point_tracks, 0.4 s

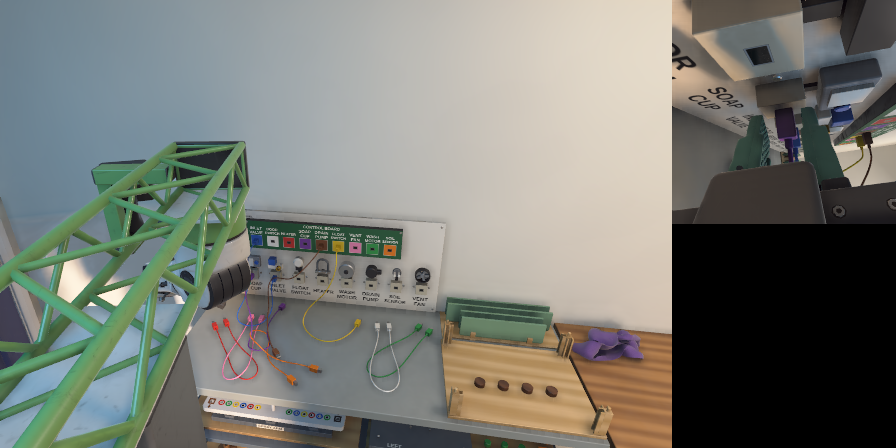R -337 202 1545, 81 -24 53, 0 -91 -41, 30. Base. Camera 930, 0 -91 -42
0: (214.1, 287.2, 1.482)
1: (245.7, 282.5, 1.556)
2: (244.5, 271.2, 1.535)
base: (0.000, 0.000, 0.000)

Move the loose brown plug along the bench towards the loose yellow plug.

0: (212.3, 287.9, 1.475)
1: (244.6, 287.6, 1.557)
2: (242.3, 267.0, 1.520)
